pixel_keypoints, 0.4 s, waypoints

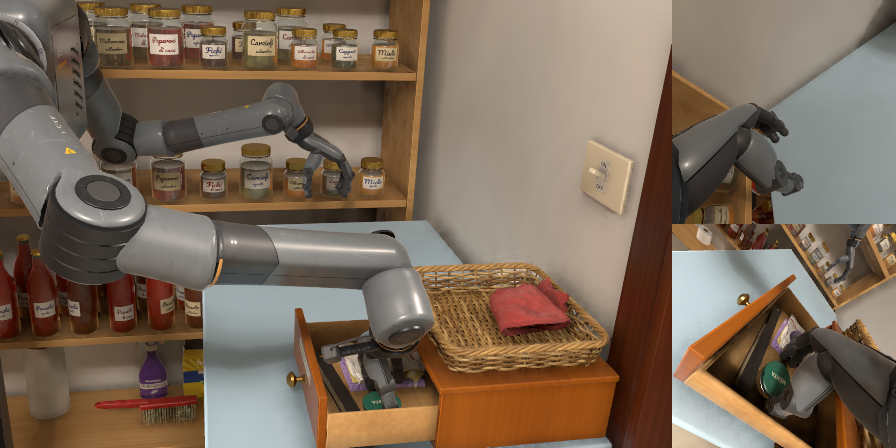R 67 242 1009, 15 91 39, -19 -36 91, 60, tips 17 9 124, 27 87 124, 6 85 124, -16 84 121. L -21 -73 1588, -4 94 35, -96 6 -28, 62, tips 17 -7 123, 27 -86 124, 6 -86 125, -16 -86 121. Base. Camera 630, 4 -93 -36

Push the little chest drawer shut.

R534599483t500500500i500498500m500500500r500500500 L492370500473451500505448499t500500500i500500500m500500500r500500500 B500500500
